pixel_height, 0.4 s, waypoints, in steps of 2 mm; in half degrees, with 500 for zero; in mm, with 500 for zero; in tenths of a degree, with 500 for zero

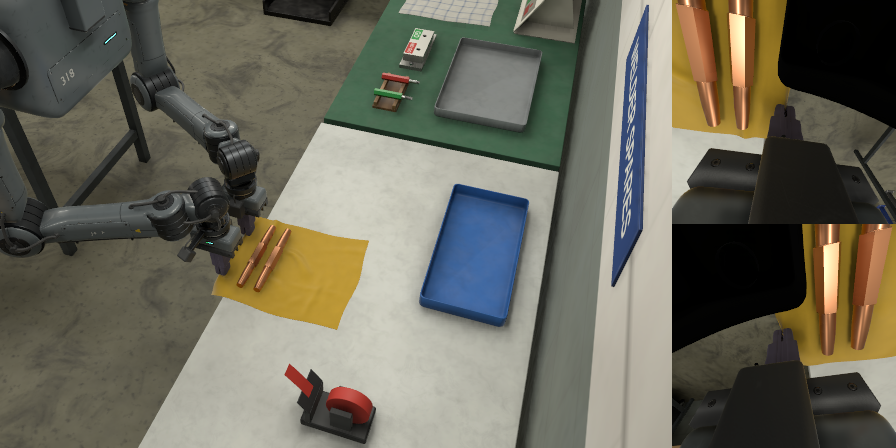R -255 1109 904, 0 100 0, 94 0 -35, 1. L -211 1109 1019, 0 100 0, -94 0 35, 2. Base. Camera 1976, 0 73 68, 100 1 0

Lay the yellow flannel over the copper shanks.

R242260454500500500499 L267220454500500500499
